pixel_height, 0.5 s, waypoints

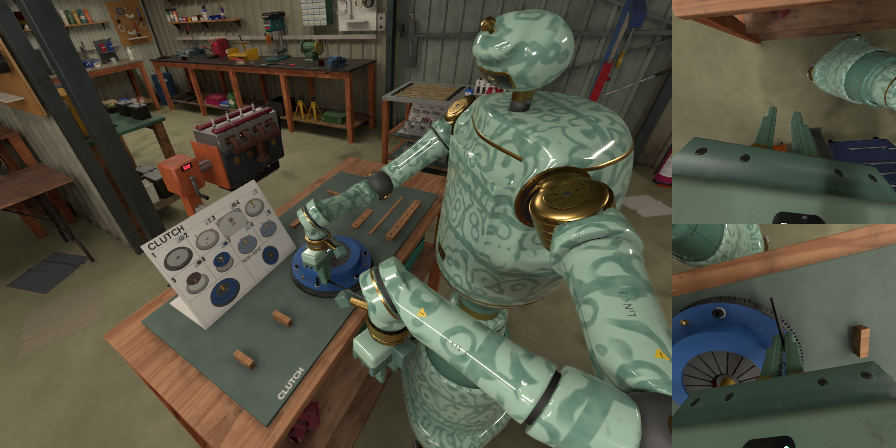R -77 661 633, 5 99 -10, -54 -6 -84, 5. L 51 542 293, 0 100 0, 78 0 62, 21. Base. Camera 750, -4 59 80, 100 7 0

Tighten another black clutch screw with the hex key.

R322280088501537500495 L385368208 B500500500
